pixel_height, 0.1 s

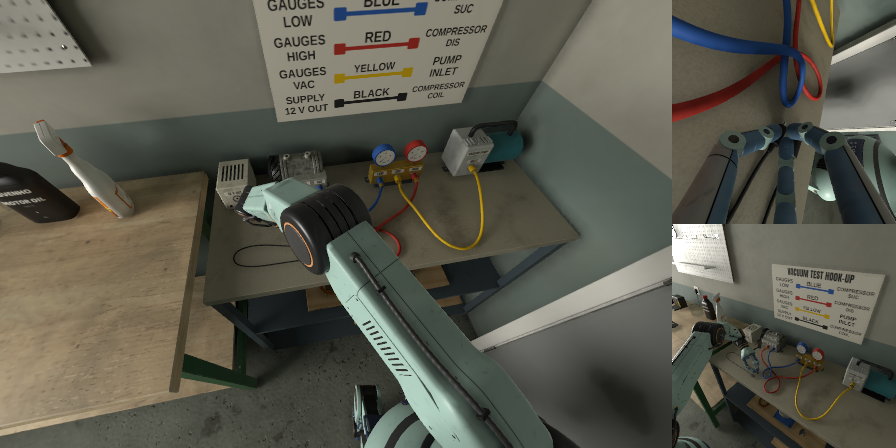R -4 645 391, 81 57 -10, 17 -40 -90, 7, tips 0 -12 146, 10 6 147, -8 8 147. Base. Camera 667, 0 82 58, 100 0 0

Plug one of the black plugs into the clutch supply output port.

R334240022500500500503t500500500i500500500m493498502 B500500500
